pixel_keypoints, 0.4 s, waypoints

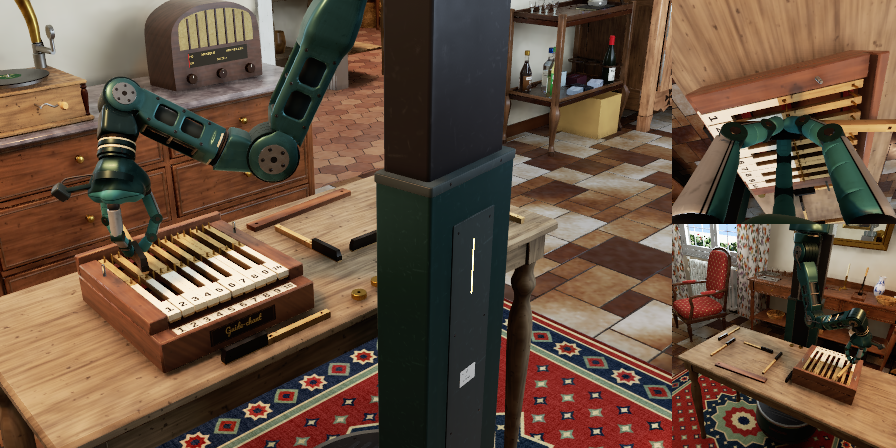R -348 37 1257, 4 90 43, 5 -43 90, 8, tips 0 -9 152, 7 4 152, -17 10 153. Base. Camera 680, -3 -92 -40

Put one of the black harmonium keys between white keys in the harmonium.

R290461491303561497303553491t500503499i495498497m507495497 B500500500
